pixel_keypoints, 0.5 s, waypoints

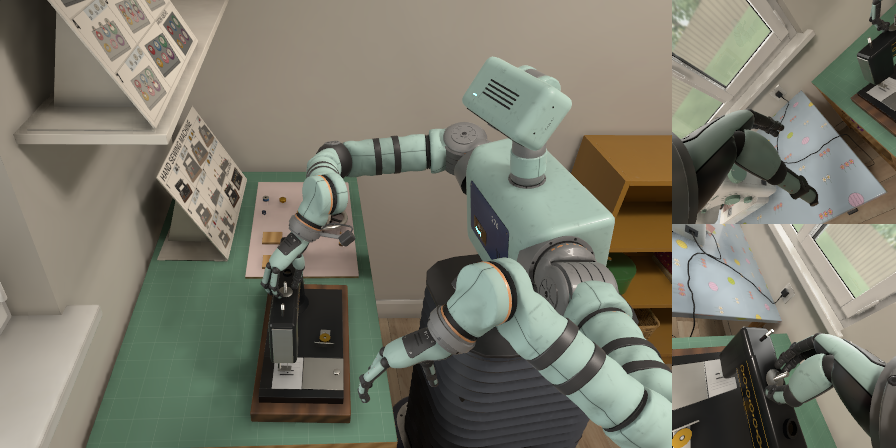R -98 125 1053, -3 80 60, -82 32 -48, 25, tips 13 20 104, 20 57 105, 6 58 105. L 88 225 752, -3 80 59, 98 -9 16, 81, tips 13 10 103, 18 -89 104, 3 -90 105. Base. Camera 966, 3 -81 -59

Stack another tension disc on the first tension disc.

R446492484463558491432578479t500488500i500513500m500512500 L571650500596732500527746500 B500500500
